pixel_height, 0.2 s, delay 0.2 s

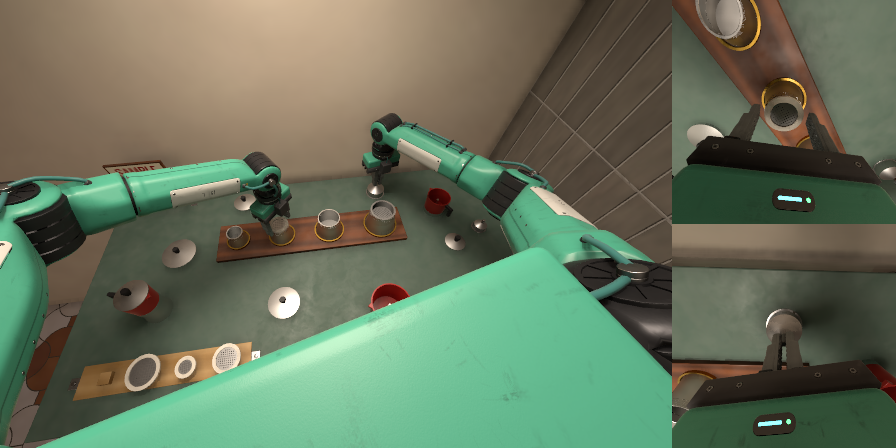R 144 658 638, 0 100 -1, 94 1 34, 7. L -173 631 441, 0 100 0, 53 0 85, 69. Base. Camera 717, 0 82 57, 100 0 0

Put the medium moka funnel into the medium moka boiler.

R377171103500500502493 L276216112502500495500 B500500500
